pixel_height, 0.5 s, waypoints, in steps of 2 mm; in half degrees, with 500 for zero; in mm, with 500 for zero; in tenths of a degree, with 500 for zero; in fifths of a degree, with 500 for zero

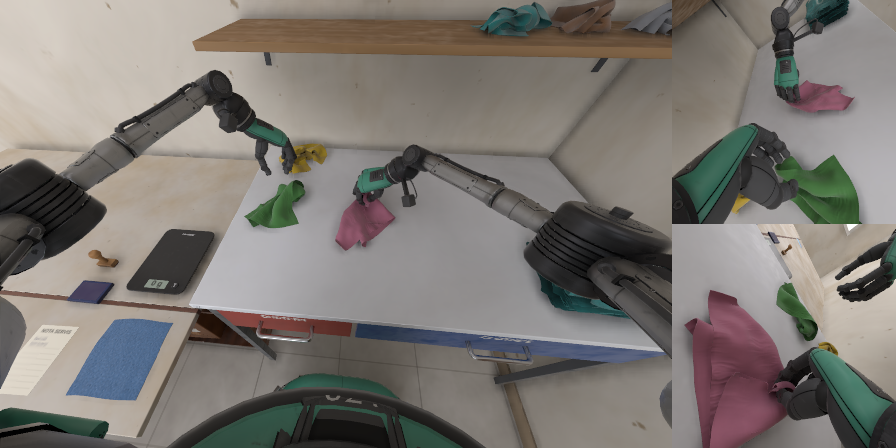R 96 493 517, 4 95 31, -99 0 12, 0, tips 16 46 121, 23 59 126, 4 57 124, -13 52 122, -28 55 109. L -162 368 508, -9 100 -4, -94 -10 -34, 32, tips 15 -23 124, 21 -70 125, 4 -70 125, -12 -71 122, -28 -73 110. Base. Head 6 46. Camera 1354, -1 76 65, 100 1 0

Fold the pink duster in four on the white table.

R366199430500500500510t499487504i498501500m500502501r500507500l500506500 L276169493500500500501t500500500i500500500m500500500r500500500l500500500 B500500500
